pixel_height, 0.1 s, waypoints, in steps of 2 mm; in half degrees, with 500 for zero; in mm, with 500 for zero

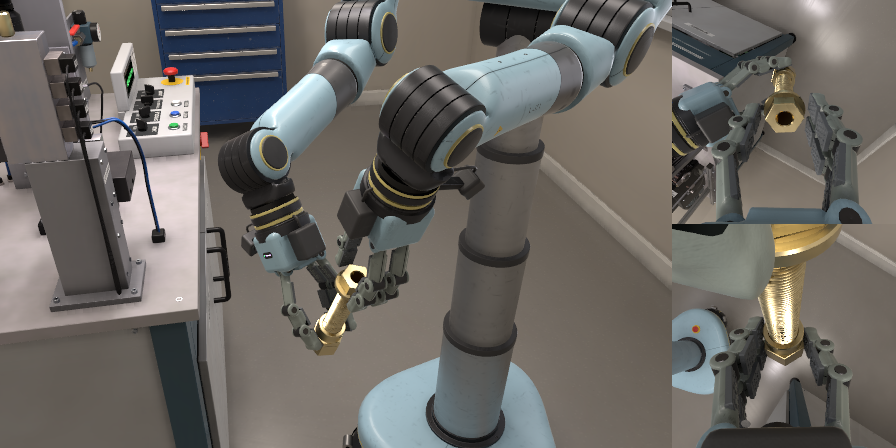R -12 506 554, 37 85 -37, -71 1 -70, 36. L 22 396 520, -24 93 29, 41 37 -83, 45. Camera 1471, 0 53 85, 100 0 0

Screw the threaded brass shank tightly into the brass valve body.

R326330483499501500464 L356278538507472491500
